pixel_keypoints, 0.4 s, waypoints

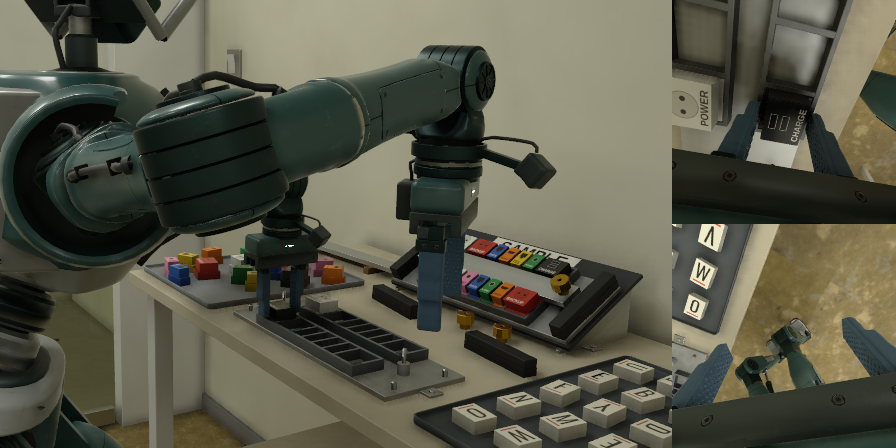R 101 73 796, -3 98 20, -29 18 -94, 110. L -92 134 1344, -5 98 20, -83 7 -55, 47. Base. Camera 435, 3 -98 -19

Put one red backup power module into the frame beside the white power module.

R610427500 L447490499 B500500500
